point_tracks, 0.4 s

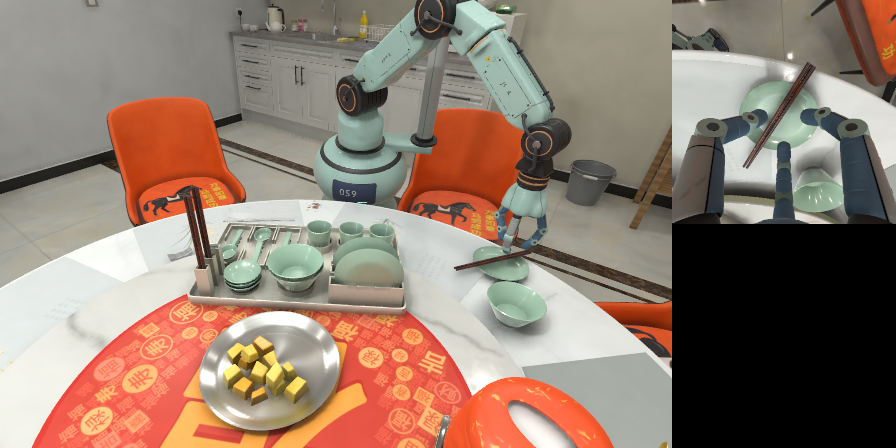R 415 42 885, -2 84 54, 35 51 -79, 44, tips 0 -30 147, 26 15 147, -26 15 147. Base. Camera 569, 2 -84 -54
0: (525.8, 196.1, 0.821)
1: (501.5, 233.8, 0.910)
2: (521.1, 248.6, 0.860)
3: (0.000, -0.030, 0.147)
4: (0.026, 0.015, 0.147)
5: (-0.026, 0.015, 0.147)
base: (0.000, 0.000, 0.000)

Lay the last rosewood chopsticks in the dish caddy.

0: (520.2, 211.6, 0.838)
1: (496.9, 247.2, 0.927)
2: (515.7, 262.4, 0.877)
